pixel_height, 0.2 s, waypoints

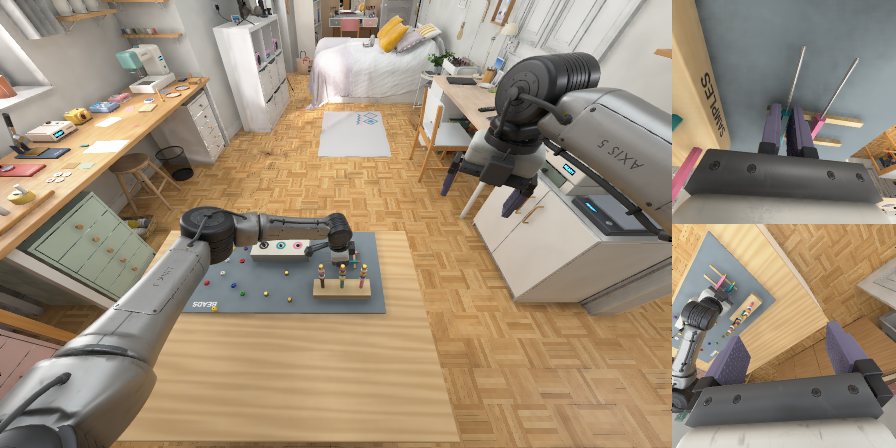R 256 271 309, 0 100 0, 85 0 -53, 94. L 19 672 421, 9 100 0, 0 0 100, 11. Base. Camera 702, 0 75 66, 100 0 0

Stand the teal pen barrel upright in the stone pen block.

R476195431 L340258042500510500489 B500500500
